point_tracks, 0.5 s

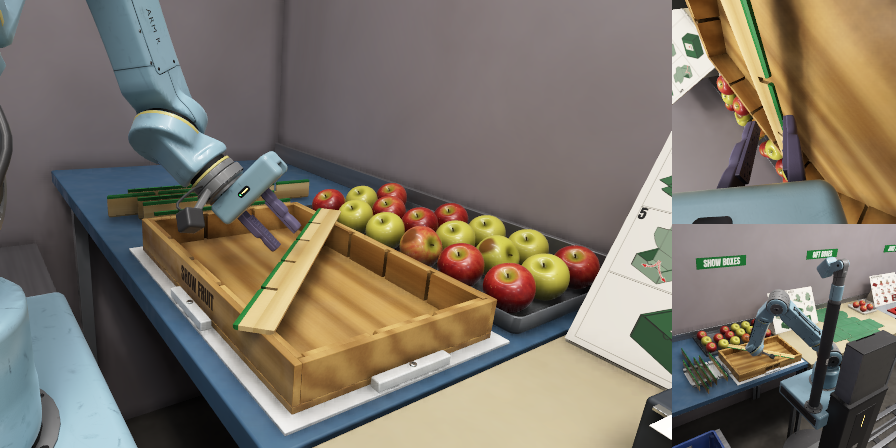R -82 20 670, 68 73 11, -72 62 31, 28. Base. Camera 299, 8 -95 -30
0: (208.5, 170.7, 0.657)
1: (285.2, 226.6, 0.663)
2: (260.6, 249.0, 0.677)
base: (0.000, 0.000, 0.000)

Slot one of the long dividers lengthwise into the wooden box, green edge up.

0: (221.8, 186.0, 0.661)
1: (297.8, 241.6, 0.666)
2: (273.1, 263.5, 0.681)
